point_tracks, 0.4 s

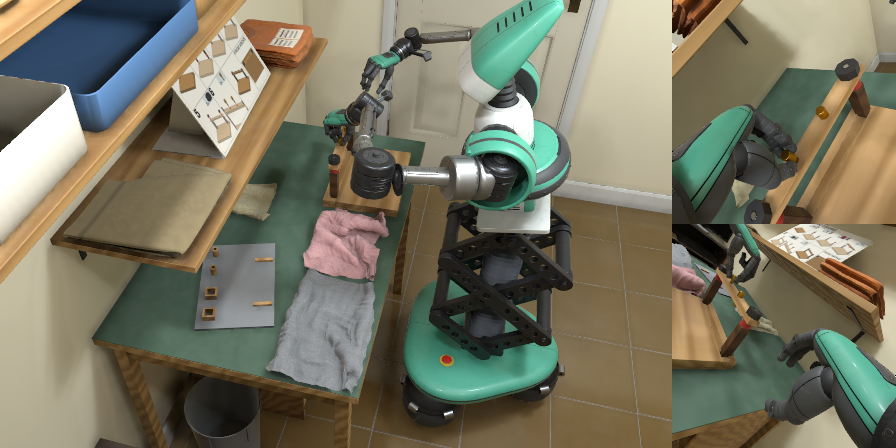R 125 -459 2169, -40 85 35, -67 -2 -74, 52, tips 15 13 124, 24 81 125, 6 81 125, -10 40 66, -22 39 60. L 12 -255 1917, -7 66 74, 71 56 -43, 8, tips 14 -32 125, 24 -55 126, 6 -55 125, -10 -42 58, -20 -39 53. Base. Camera 1286, 0 -74 -67
0: (387.0, 54.3, 2.127)
1: (378.5, 89.4, 2.196)
2: (365.0, 85.7, 2.142)
3: (0.015, 0.013, 0.124)
4: (0.024, 0.081, 0.125)
5: (0.006, 0.081, 0.125)
6: (-0.010, 0.040, 0.066)
7: (-0.022, 0.039, 0.060)
10: (342.1, 106.0, 1.828)
11: (342.3, 140.4, 1.911)
12: (335.6, 135.7, 1.923)
13: (0.014, -0.032, 0.125)
14: (0.024, -0.055, 0.126)
15: (0.006, -0.055, 0.125)
16: (-0.010, -0.042, 0.058)
17: (-0.020, -0.039, 0.053)
base: (0.000, 0.000, 0.000)

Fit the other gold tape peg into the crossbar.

10: (342.4, 106.8, 1.829)
11: (341.6, 140.4, 1.914)
12: (336.8, 137.1, 1.923)
13: (0.016, -0.037, 0.124)
14: (0.023, -0.050, 0.125)
15: (0.007, -0.053, 0.124)
17: (-0.020, -0.039, 0.054)
